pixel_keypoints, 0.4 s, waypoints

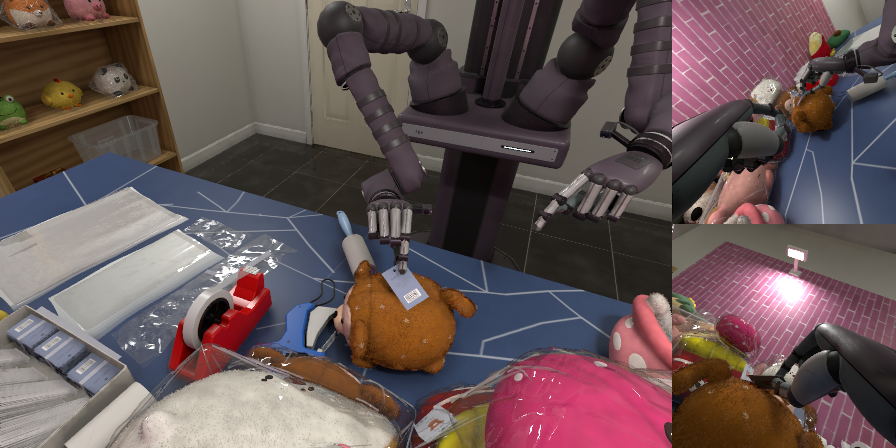R 107 70 608, -2 87 -49, -1 -49 -87, 0, tips 15 36 139, 15 46 140, 7 37 65, -10 36 58, -23 35 52. L 391 10 625, -31 86 40, 83 4 56, 0, tips 34 -88 106, 29 -117 140, 6 -32 67, -9 -29 61, -22 -30 56. Camera 559, -1 -81 -58

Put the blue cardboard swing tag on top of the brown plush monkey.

R560467498t500496500i500503500m500500500r500500500l500500500 L775408500t500500500i500501500m500500500r500500501l500500501
